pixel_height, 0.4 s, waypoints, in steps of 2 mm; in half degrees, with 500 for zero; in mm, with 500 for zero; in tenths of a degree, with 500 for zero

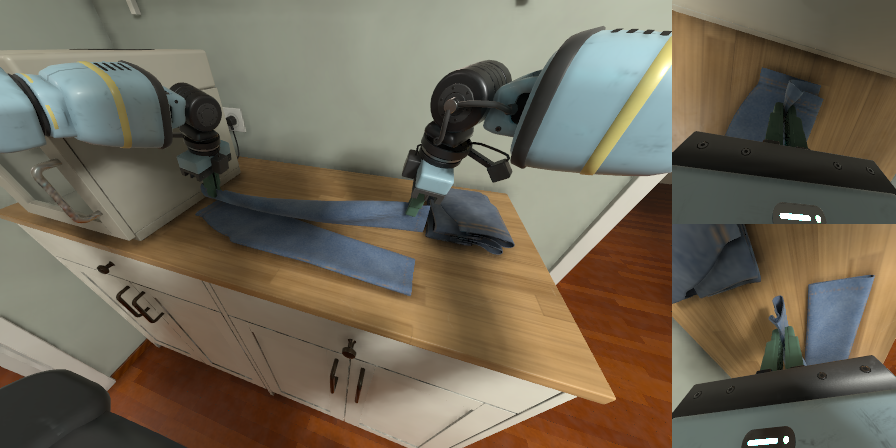R 153 253 368, -7 97 24, -30 21 -93, 5. L -318 297 510, -21 97 14, 30 -7 95, 5. Base. Camera 1245, 0 62 78, 100 0 0

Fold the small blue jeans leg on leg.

R412207495500500500499 L214190473500500500499 B503500500
